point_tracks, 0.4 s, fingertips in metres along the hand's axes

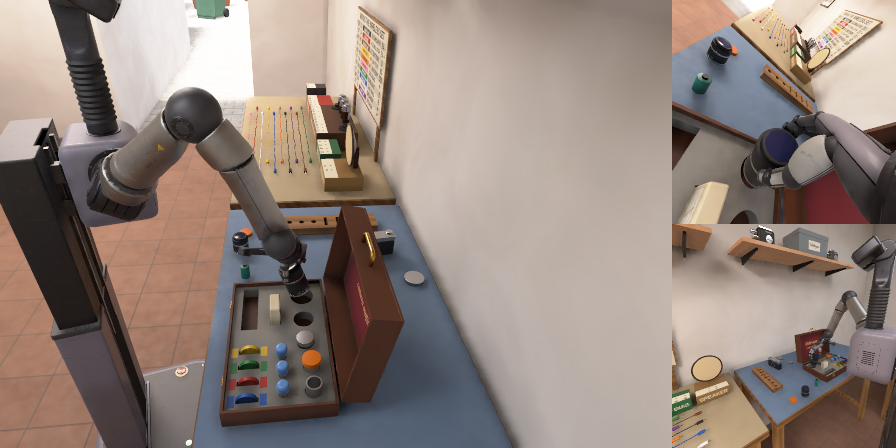R -110 113 1046, -5 78 62, 27 -59 76, 49, tips 13 8 105, 21 70 105, 5 69 105, -8 36 47. Base. Camera 803, 4 -83 -56
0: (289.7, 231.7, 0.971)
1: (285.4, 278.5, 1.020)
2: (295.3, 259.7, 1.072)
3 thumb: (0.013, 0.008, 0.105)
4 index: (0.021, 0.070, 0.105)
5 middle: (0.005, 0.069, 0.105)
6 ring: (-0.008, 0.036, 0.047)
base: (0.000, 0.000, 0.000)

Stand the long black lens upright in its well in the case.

0: (296.4, 237.0, 0.961)
1: (285.1, 275.9, 1.029)
2: (298.3, 262.3, 1.064)
3 thumb: (0.013, 0.028, 0.102)
4 index: (0.019, 0.059, 0.104)
5 middle: (0.005, 0.059, 0.103)
